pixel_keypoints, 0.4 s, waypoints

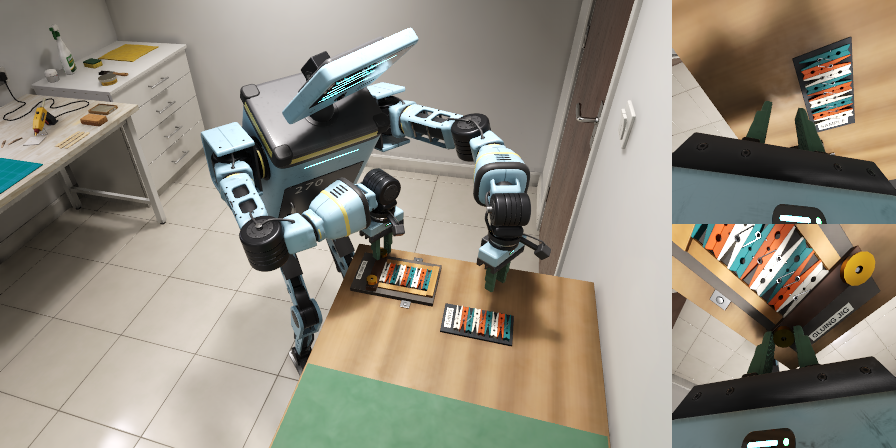R 122 73 1307, 7 78 62, -79 42 -45, 28. L 373 134 1151, 6 79 61, -77 43 -48, 34. Base. Camera 913, -6 -78 -62

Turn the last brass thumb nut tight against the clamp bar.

R544482495553528498536543493 L665525500645598491669570508
